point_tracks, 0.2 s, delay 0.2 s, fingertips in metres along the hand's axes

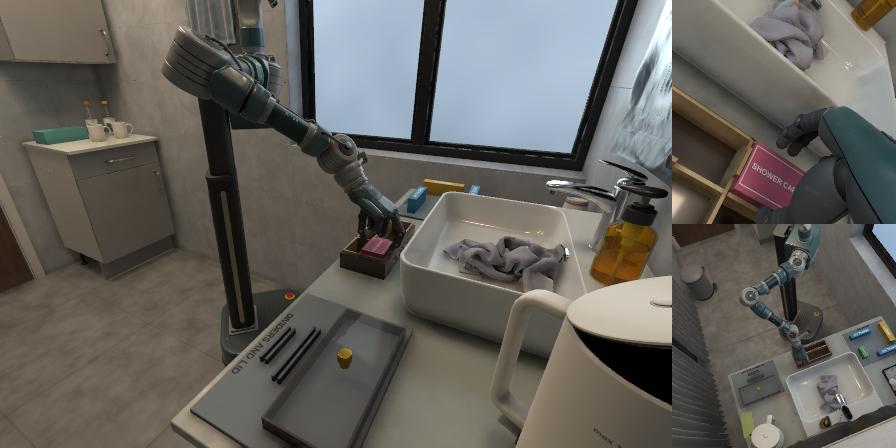R 101 37 764, 0 91 41, 88 19 -43, 61, tips 15 8 124, 24 84 126, 7 84 125, -9 38 59, -21 39 53. Base. Camera 426, 0 -91 -42
0: (380.4, 190.6, 0.714)
1: (361.9, 235.1, 0.781)
2: (393.9, 242.4, 0.747)
3 thumb: (0.015, 0.008, 0.124)
4 index: (0.024, 0.084, 0.126)
5 middle: (0.007, 0.084, 0.125)
6 ring: (-0.009, 0.038, 0.059)
7 little: (-0.021, 0.039, 0.053)
base: (0.000, 0.000, 0.000)

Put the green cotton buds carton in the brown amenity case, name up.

0: (384.0, 160.5, 0.728)
1: (366.7, 211.0, 0.787)
2: (409.6, 211.9, 0.738)
3 thumb: (0.015, -0.004, 0.124)
4 index: (0.024, 0.097, 0.126)
5 middle: (0.007, 0.097, 0.125)
6 ring: (-0.010, 0.039, 0.065)
7 little: (-0.021, 0.039, 0.059)
